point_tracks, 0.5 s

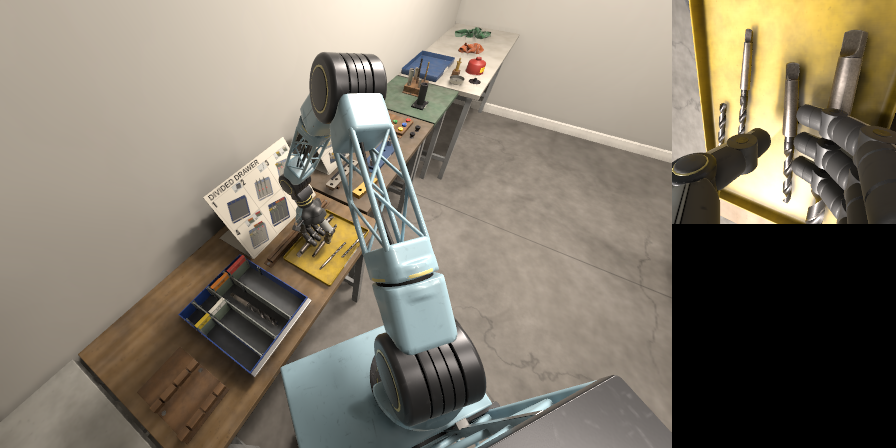R -55 54 1111, 30 73 62, -81 -15 57, 23, tips 0 -26 176, 30 21 177, 0 20 177, -30 20 177. Camera 941, 0 -63 -78
0: (310.4, 214.1, 1.037)
1: (325.3, 237.8, 1.098)
2: (316.8, 235.8, 1.123)
3: (0.000, -0.026, 0.176)
4: (0.030, 0.021, 0.177)
5: (0.000, 0.020, 0.177)
6: (-0.030, 0.020, 0.177)

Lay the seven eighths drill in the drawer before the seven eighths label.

0: (315.3, 217.8, 1.037)
1: (331.3, 241.5, 1.095)
2: (321.3, 239.3, 1.124)
4: (0.030, 0.026, 0.180)
5: (0.000, 0.027, 0.179)
6: (-0.030, 0.027, 0.179)
